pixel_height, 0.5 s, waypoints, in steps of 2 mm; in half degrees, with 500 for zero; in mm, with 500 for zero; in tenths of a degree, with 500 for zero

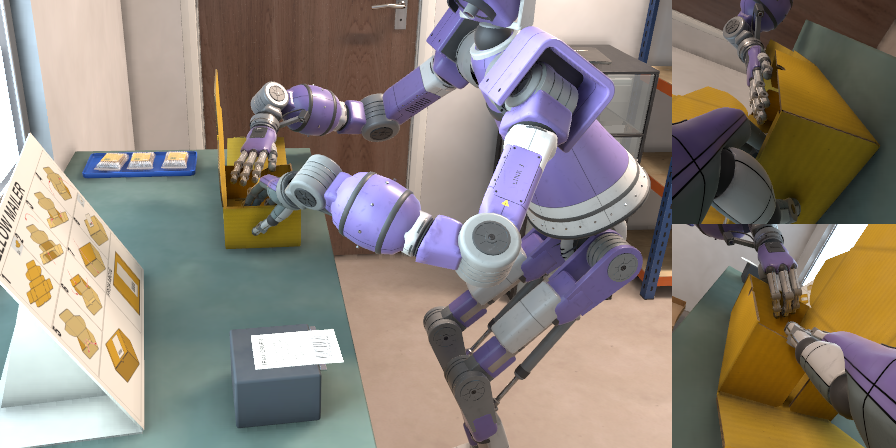R -141 645 1502, 3 94 -35, -21 -34 -92, 27, tips 51 106 73, 26 143 97, 4 153 102, -19 143 98. L -131 614 1256, -57 82 12, 13 23 -96, 14, tips 15 -36 123, 21 -65 124, 4 -65 124, -13 -65 121. Base. Camera 1480, 1 44 90, 100 -2 0

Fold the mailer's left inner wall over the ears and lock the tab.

R263194410504500498503t500497504i500499500m500500500r499498503 L255224432478500497486t503476490i499508497m500504499r501503499 B500500500
